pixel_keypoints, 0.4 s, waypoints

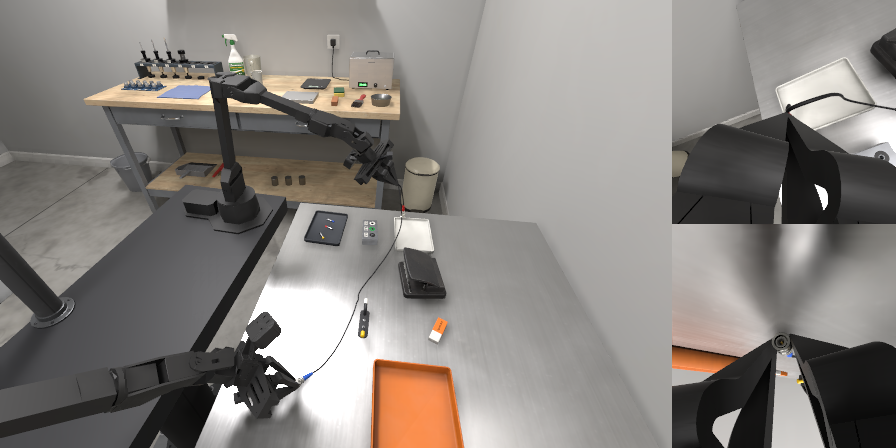R -83 304 598, 69 40 60, -53 -28 80, 13. L 170 -119 905, 69 62 38, -55 78 -29, 0. Camera 1478, -1 -78 -63

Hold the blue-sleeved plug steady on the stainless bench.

R402724500459739507454728493 L529398486553446483558439483
